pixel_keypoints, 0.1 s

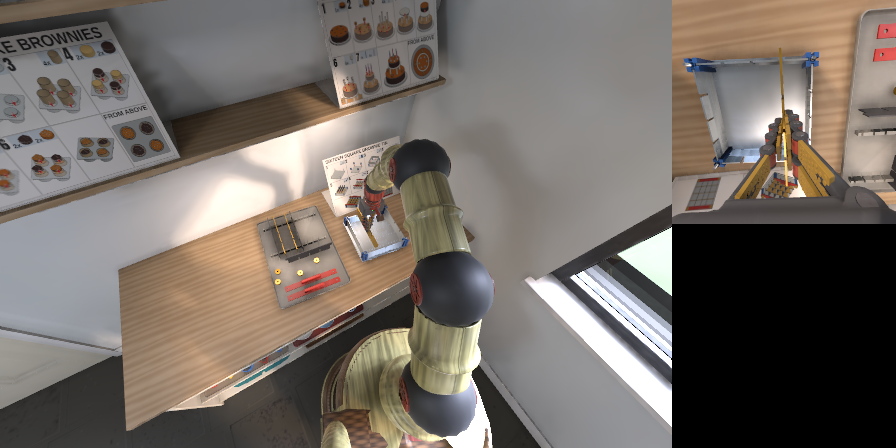R 143 9 1124, 0 57 82, -93 30 -20, 2. Base. Camera 1866, 0 -56 -83

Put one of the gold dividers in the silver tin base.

R533479504532502503529504505 B500500500
